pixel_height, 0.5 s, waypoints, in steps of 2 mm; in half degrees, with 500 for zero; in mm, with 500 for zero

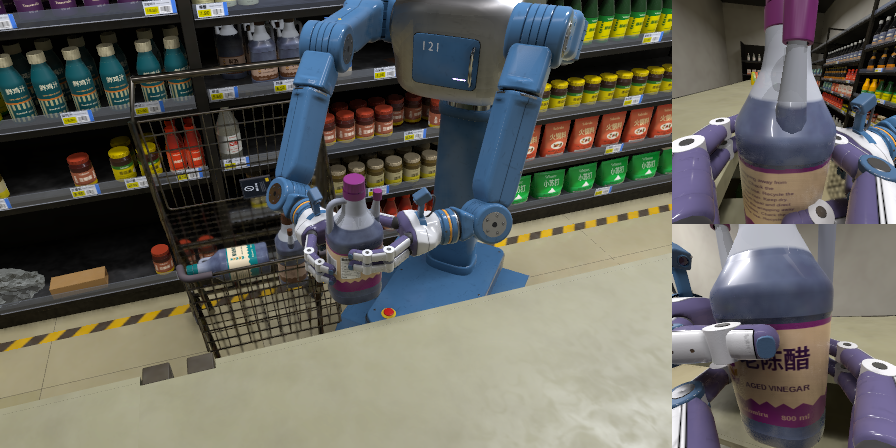R 12 566 671, 52 1 -85, -85 2 -52, 84, tips 0 -55 145, 12 46 147, -12 47 147. L 10 525 675, -98 0 -21, -21 -1 98, 73, tips 0 43 145, 12 -46 146, -12 -46 146. Camera 1499, -2 59 81, 100 3 0

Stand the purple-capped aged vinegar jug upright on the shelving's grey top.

R352260467500499500508t500495500i500505500m500504500 L351239488500500500485t500459487i500536493m500537493
